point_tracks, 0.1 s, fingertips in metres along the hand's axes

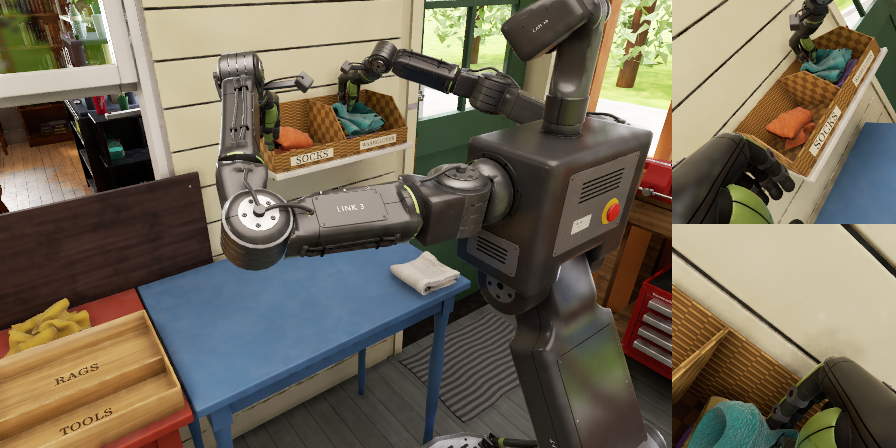R 27 -358 1389, -15 73 66, -53 -63 57, 2, tips 8 36 124, 23 49 125, 6 57 127, -12 49 122, -28 49 109. L -134 -178 963, 2 73 69, -2 69 -72, 26, tips 15 -26 124, 21 -67 125, 4 -68 125, -12 -68 122, -28 -70 109. Base. Camera 1536, -2 -89 -46
0: (350.9, 66.9, 1.309)
1: (345.9, 106.6, 1.382)
2: (342.0, 103.1, 1.395)
3 thumb: (0.008, 0.036, 0.124)
4 index: (0.023, 0.049, 0.125)
5 middle: (0.006, 0.057, 0.127)
6 ring: (-0.012, 0.049, 0.122)
7 little: (-0.028, 0.049, 0.109)
10: (263.7, 84.8, 0.881)
11: (269.8, 144.3, 0.947)
12: (272.4, 132.1, 0.980)
13 thumb: (0.015, -0.026, 0.124)
14 index: (0.021, -0.067, 0.125)
15 middle: (0.004, -0.068, 0.125)
16 ring: (-0.012, -0.068, 0.122)
17 little: (-0.028, -0.070, 0.109)
base: (0.000, 0.000, 0.000)

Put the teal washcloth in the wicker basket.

0: (350.4, 68.7, 1.311)
1: (345.6, 108.1, 1.385)
2: (342.0, 105.0, 1.397)
3 thumb: (0.019, 0.067, 0.109)
4 index: (0.019, 0.034, 0.117)
5 middle: (0.005, 0.043, 0.120)
6 ring: (-0.012, 0.047, 0.121)
7 little: (-0.027, 0.050, 0.109)
10: (263.5, 84.9, 0.881)
11: (269.6, 144.4, 0.947)
12: (272.3, 132.2, 0.980)
13 thumb: (0.015, -0.027, 0.124)
16 ring: (-0.012, -0.067, 0.122)
